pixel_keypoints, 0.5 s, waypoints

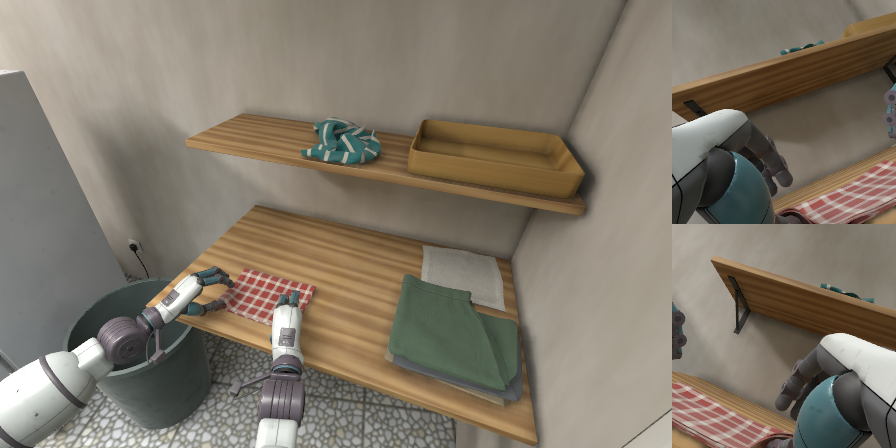R -130 237 842, -8 1 100, 13 -99 3, 33, tips 21 32 153, 30 85 154, 6 85 154. L -316 194 895, 57 15 81, -29 96 3, 33, tips 21 -31 153, 30 -85 154, 6 -85 154. Base. Camera 1504, 2 -82 -57

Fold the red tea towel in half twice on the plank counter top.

R442662472445658475448622477t500499500i500499500m500501500 L341611475379625478386594478t500500500i500501500m500500500 B500500500
